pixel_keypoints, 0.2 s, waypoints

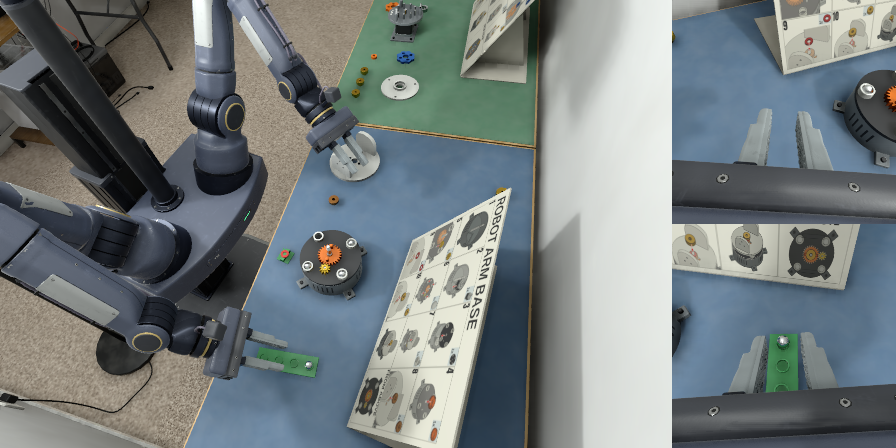R -106 241 722, 84 36 40, -11 84 -53, 30. L 50 -135 893, 61 79 9, -74 60 -31, 22. Base. Camera 813, -9 -54 -84

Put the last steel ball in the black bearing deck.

R389669524452675521447710525 L490336505516406506528391506 B500501500
